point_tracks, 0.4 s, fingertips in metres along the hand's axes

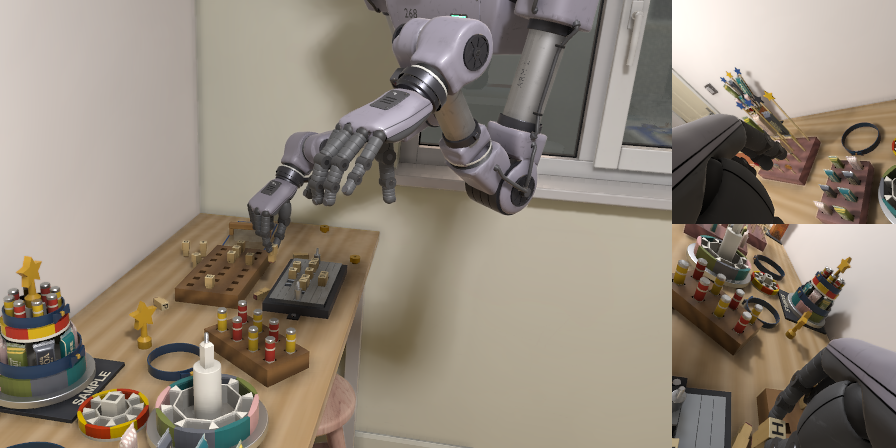R -139 44 1377, -7 95 30, -66 18 -73, 4, tips 14 33 124, 21 58 126, 5 45 63, -12 43 55, -28 40 51. L 22 -39 797, -19 96 23, 80 1 60, 96, tips 15 12 123, 26 -105 124, 5 -106 125, -16 -106 122, -40 -102 103. Base. Camera 620, 5 -94 -33
0: (272.7, 189.2, 1.342)
1: (274.4, 242.3, 1.386)
2: (266.3, 244.5, 1.369)
3 thumb: (0.014, 0.033, 0.124)
4 index: (0.021, 0.058, 0.126)
5 middle: (0.005, 0.045, 0.063)
6 ring: (-0.012, 0.043, 0.055)
7 little: (-0.028, 0.040, 0.051)
10: (372.2, 95.3, 0.769)
11: (387.9, 193.7, 0.832)
12: (314.9, 190.2, 0.762)
13 thumb: (0.015, 0.012, 0.123)
14 index: (0.026, -0.105, 0.124)
15 middle: (0.005, -0.106, 0.125)
16 ring: (-0.016, -0.106, 0.122)
17 little: (-0.040, -0.102, 0.103)
base: (0.000, 0.000, 0.000)

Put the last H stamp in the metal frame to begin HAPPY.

0: (288.0, 200.4, 1.347)
1: (289.0, 253.0, 1.390)
2: (283.6, 255.4, 1.374)
3 thumb: (0.017, 0.047, 0.120)
4 index: (0.020, 0.045, 0.120)
6 ring: (-0.012, 0.042, 0.056)
7 little: (-0.027, 0.039, 0.051)
10: (372.1, 95.2, 0.769)
11: (387.7, 193.6, 0.832)
12: (314.7, 190.0, 0.762)
